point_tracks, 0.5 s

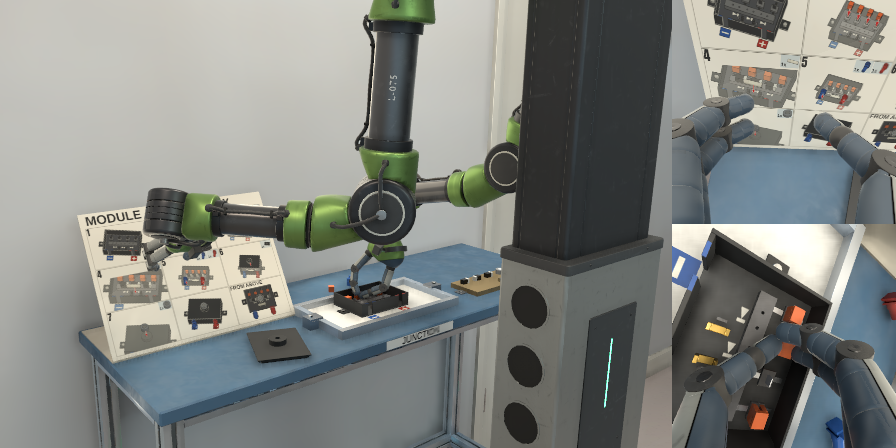R 57 158 1607, -54 84 9, -80 -54 25, 1, tips 0 -10 145, 12 2 144, -12 13 146. L -316 65 1304, -47 40 79, 82 -14 56, 50, tips 0 34 146, 12 -33 146, -12 -33 147. Base. Camera 1434, 0 -97 -24
0: (386.9, 247.7, 1.596)
1: (362.7, 292.5, 1.604)
2: (355.6, 287.5, 1.610)
3: (0.000, -0.010, 0.145)
4: (0.012, 0.002, 0.144)
5: (-0.012, 0.013, 0.146)
10: (189.3, 232.4, 1.210)
11: (187.6, 253.7, 1.324)
12: (152.9, 259.7, 1.285)
13: (0.000, 0.034, 0.146)
14: (0.012, -0.033, 0.146)
15: (-0.012, -0.033, 0.147)
base: (0.000, 0.000, 0.000)

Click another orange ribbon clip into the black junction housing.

0: (387.3, 247.8, 1.596)
1: (364.9, 293.8, 1.603)
2: (354.3, 286.4, 1.611)
3: (0.000, -0.015, 0.145)
4: (0.012, 0.010, 0.145)
5: (-0.012, 0.016, 0.147)
10: (189.2, 232.5, 1.210)
11: (187.5, 253.8, 1.324)
12: (152.7, 259.7, 1.285)
13: (0.000, 0.035, 0.146)
14: (0.012, -0.032, 0.147)
15: (-0.012, -0.032, 0.147)
